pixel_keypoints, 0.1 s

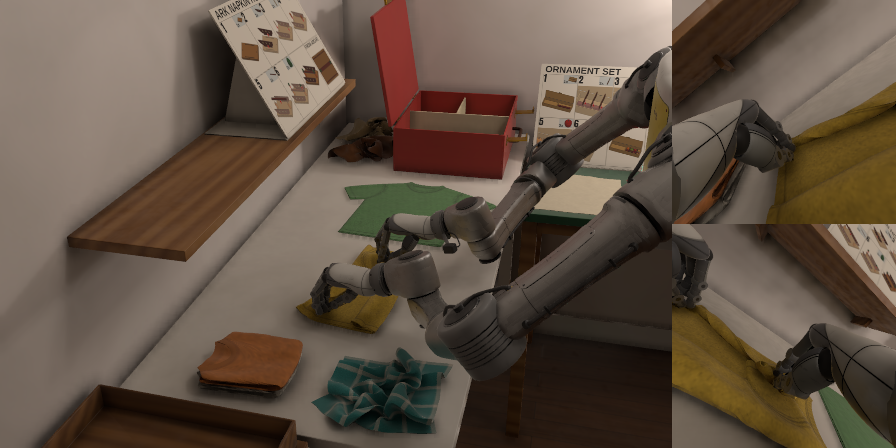R 109 77 1740, -42 71 56, -82 -56 9, 0, tips 17 42 134, 25 53 136, 6 51 134, -11 51 131. L -18 169 1590, -43 71 57, 82 56 -9, 0, tips 18 -47 134, 26 -57 136, 6 -50 133, -11 -55 131. Base. Camera 888, -4 -89 -45

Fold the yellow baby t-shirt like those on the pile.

R572494500t505540478i493476487m499490495r500501500 L515562500t500498499i499504499m500495503r500500500 B500500500
